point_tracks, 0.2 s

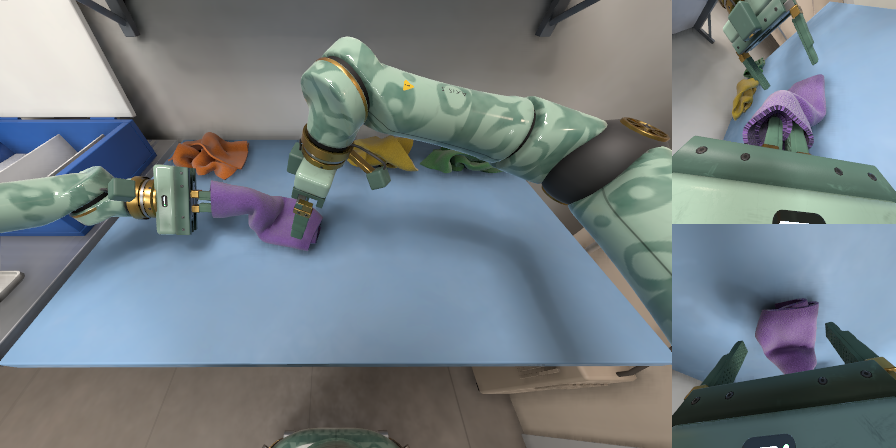R -51 -33 410, -29 54 79, -21 77 -60, 110. L -177 -38 410, 95 3 31, -9 98 18, 6. Base. Head 0 50. Camera 1166, 0 -64 -77
0: (322.8, 153.8, 0.315)
1: (316.1, 181.8, 0.449)
2: (295.8, 233.5, 0.371)
10: (159.9, 198.1, 0.372)
11: (238.1, 209.2, 0.412)
12: (238.3, 195.3, 0.407)
base: (0.000, 0.000, 0.000)
head: (-0.001, 0.873)

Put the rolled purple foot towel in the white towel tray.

0: (329.5, 162.0, 0.337)
1: (320.8, 190.2, 0.470)
2: (298.6, 236.9, 0.385)
10: (160.1, 198.0, 0.372)
11: (238.3, 208.8, 0.412)
12: (238.4, 195.7, 0.408)
